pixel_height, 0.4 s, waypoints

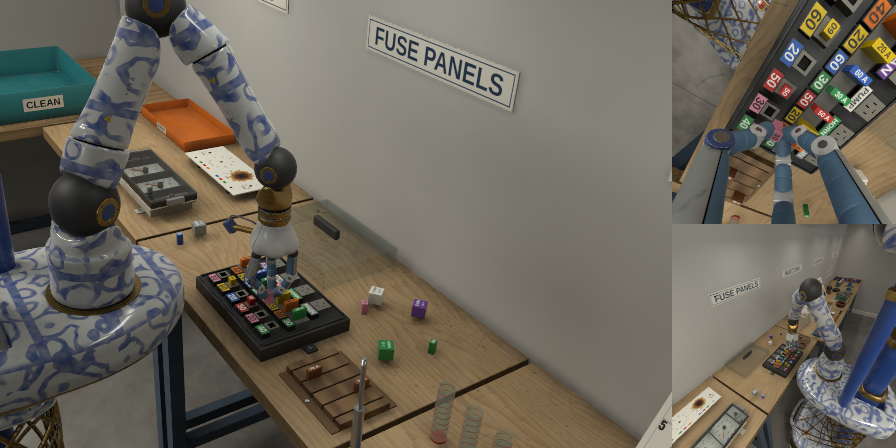R -68 781 1171, 1 100 0, 77 -1 64, 5, tips 0 -20 146, 5 2 147, -5 2 147. Base. Camera 874, 3 48 88, 100 -7 0

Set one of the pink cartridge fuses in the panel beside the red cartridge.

R265297078499511501515t500520490i472485476m528485476 B500500500
